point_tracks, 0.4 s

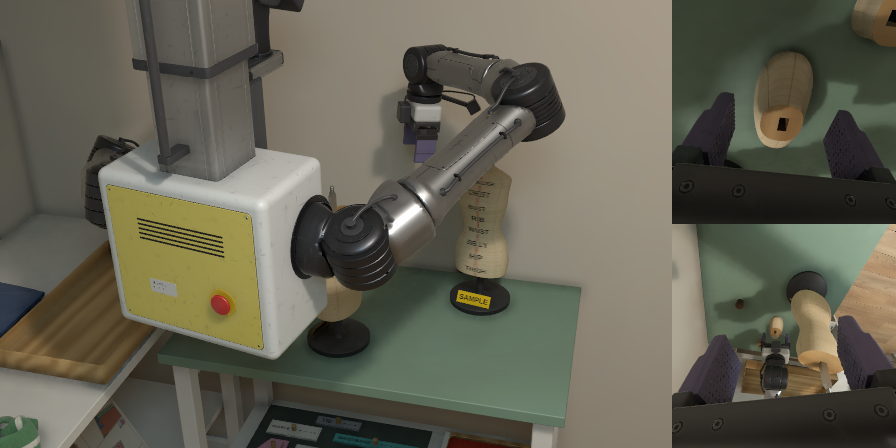R 166 -154 1827, -6 89 45, 15 46 -88, 86. L -169 156 2033, 4 88 48, 13 -48 87, 79. Base. Camera 1126, -4 -89 -46
0: (423.6, 89.4, 1.773)
1: (411.3, 136.6, 1.873)
2: (423.6, 156.7, 1.781)
10: (255.3, 246.1, 1.976)
11: (263.9, 280.6, 2.076)
12: (255.0, 304.7, 1.990)
base: (0.000, 0.000, 0.000)

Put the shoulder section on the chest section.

0: (423.5, 89.5, 1.773)
1: (411.2, 136.7, 1.873)
2: (423.5, 156.8, 1.781)
10: (256.4, 260.0, 1.992)
11: (264.9, 293.9, 2.091)
12: (256.3, 317.6, 2.008)
